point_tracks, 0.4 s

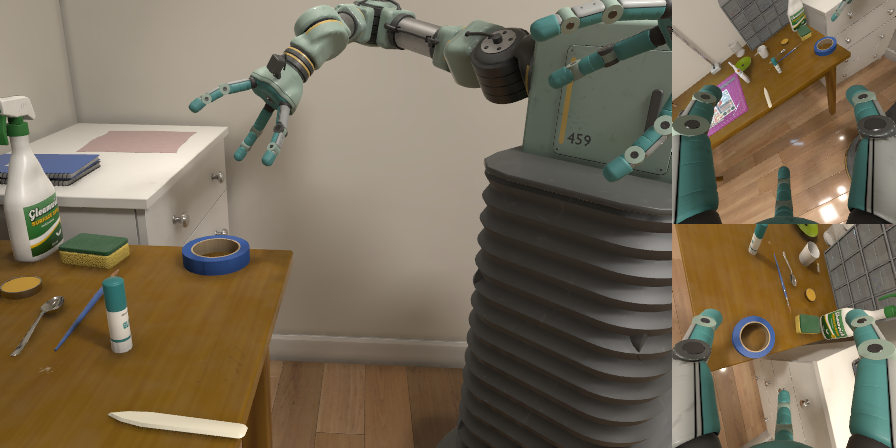R -165 -139 944, -59 79 -18, -73 -43 53, 142, tips 0 -82 147, 71 41 147, -71 41 147. L 224 -123 538, -82 44 37, 19 -39 90, 142, tips 0 82 147, 71 -41 147, -71 -41 147. Camera 417, 1 -93 -36
0: (279.1, 84.1, 0.965)
1: (267.5, 156.7, 0.900)
2: (204.6, 122.1, 0.987)
3: (0.000, -0.082, 0.147)
4: (0.071, 0.041, 0.147)
5: (-0.071, 0.041, 0.147)
10: (709.9, 18.3, 0.494)
11: (560.4, 77.1, 0.611)
12: (592.2, 109.7, 0.465)
13: (0.000, 0.082, 0.147)
14: (0.071, -0.041, 0.147)
15: (-0.071, -0.041, 0.147)

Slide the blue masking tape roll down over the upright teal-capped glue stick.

0: (246.8, 131.6, 0.954)
1: (245.8, 213.8, 0.907)
2: (167.3, 168.5, 0.951)
10: (710.1, 18.4, 0.494)
11: (560.5, 77.1, 0.611)
12: (592.3, 109.6, 0.466)
